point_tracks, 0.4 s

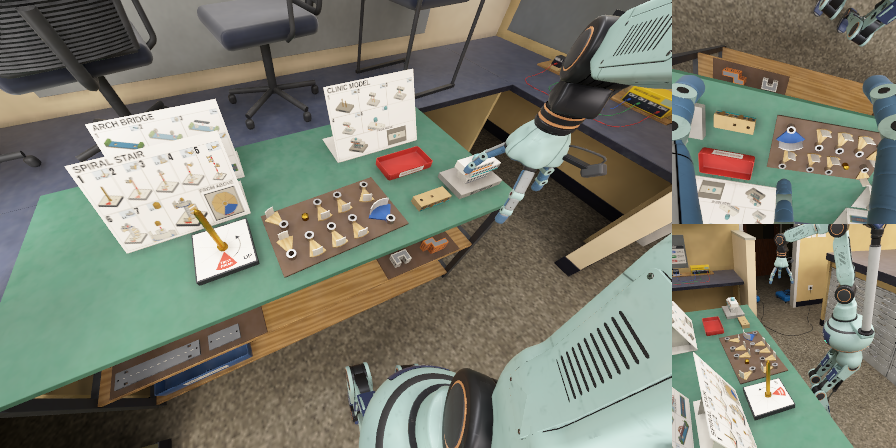R 357 -75 519, 0 58 81, -99 11 -8, 142, tips 0 -82 147, 71 41 147, -71 41 147. Base. Camera 726, 0 -58 -81
0: (539.7, 139.9, 0.422)
1: (536.2, 184.5, 0.525)
2: (465.3, 191.7, 0.513)
3: (0.000, -0.082, 0.147)
4: (0.071, 0.041, 0.147)
5: (-0.071, 0.041, 0.147)
base: (0.000, 0.000, 0.000)

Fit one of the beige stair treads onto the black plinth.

base: (0.003, 0.005, 0.010)
